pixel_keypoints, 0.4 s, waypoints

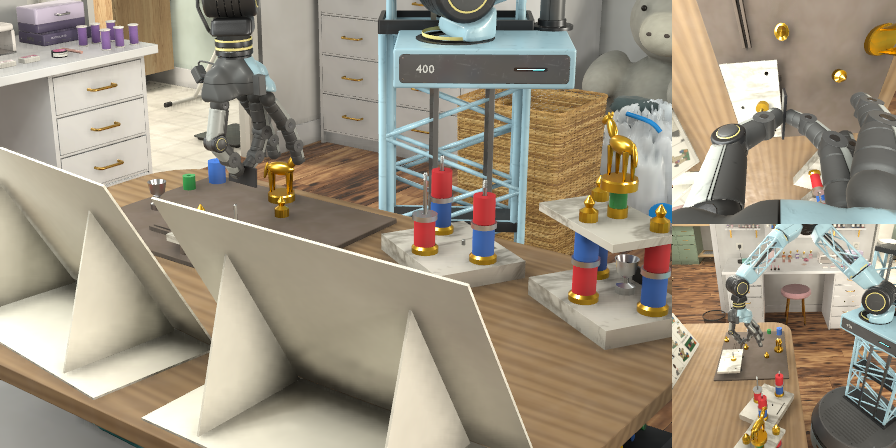R -153 -99 1823, 4 95 32, 72 -25 65, 0, tips 0 -12 175, 30 95 176, 0 10 178, -30 95 176. Camera 659, -2 -94 -34

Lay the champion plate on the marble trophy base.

R489272477489386477499382476t500513494i500500500m500478489r500500500
